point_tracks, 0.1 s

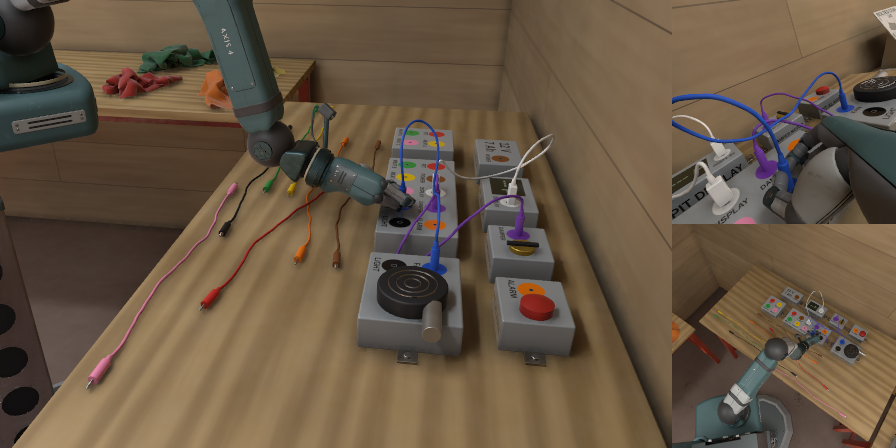R 115 -42 999, 79 26 55, 43 41 -81, 0, tips 22 40 104, 18 59 108, 6 45 63. Base. Camera 481, 0 -89 -46
0: (348.1, 175.1, 0.933)
1: (402.4, 195.2, 1.007)
2: (408.8, 199.8, 0.991)
3: (0.022, 0.040, 0.104)
4: (0.018, 0.059, 0.108)
5: (0.006, 0.045, 0.063)
base: (0.000, 0.000, 0.000)

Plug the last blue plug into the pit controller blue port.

0: (345.9, 181.3, 0.939)
1: (399.3, 201.2, 1.014)
2: (405.6, 206.0, 0.998)
3: (0.022, 0.063, 0.087)
4: (0.025, 0.034, 0.089)
base: (0.000, 0.000, -0.001)
